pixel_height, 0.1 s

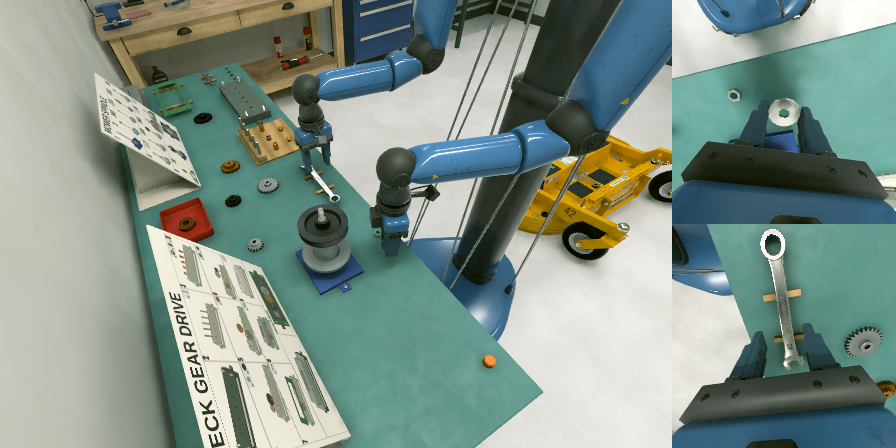R -96 596 772, 0 100 0, -86 0 -50, 50. L 83 608 472, -1 100 0, 11 0 -99, 41. Base. Camera 673, -5 75 66, 100 7 0

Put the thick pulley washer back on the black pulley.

R317162077 L383227120500501500490 B500500500
